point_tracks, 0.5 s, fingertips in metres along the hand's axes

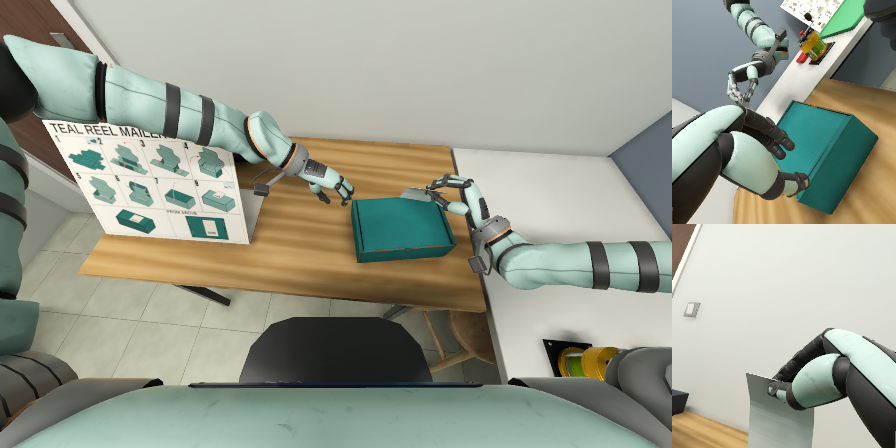R 197 -69 466, -73 -28 63, 7 -94 -33, 0, tips 13 37 103, 14 45 104, 3 43 102. L -1 -54 511, 26 47 84, -94 -6 33, 27, tips 13 -19 105, 18 -59 105, 3 -59 105. Base. Head 0 53. Camera 580, 0 -50 -87
0: (498.2, 202.8, 0.391)
1: (428.9, 194.7, 0.469)
2: (430.9, 185.2, 0.463)
3 thumb: (0.013, 0.037, 0.103)
4 index: (0.014, 0.045, 0.104)
5 middle: (0.003, 0.043, 0.102)
10: (317.1, 162.7, 0.410)
11: (324.9, 199.1, 0.518)
12: (344.4, 199.6, 0.503)
13 thumb: (0.013, -0.019, 0.105)
14 index: (0.018, -0.059, 0.105)
15 middle: (0.003, -0.059, 0.105)
base: (0.000, 0.000, 0.000)
head: (-0.002, 0.932)

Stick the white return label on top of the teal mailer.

0: (498.0, 203.4, 0.391)
1: (428.6, 195.5, 0.469)
2: (430.7, 185.8, 0.462)
3 thumb: (0.014, 0.050, 0.098)
4 index: (0.017, 0.033, 0.099)
5 middle: (0.004, 0.039, 0.101)
10: (354.1, 164.2, 0.428)
11: (353.1, 200.2, 0.535)
12: (372.8, 201.3, 0.520)
14 index: (0.018, -0.058, 0.105)
base: (0.000, 0.000, -0.001)
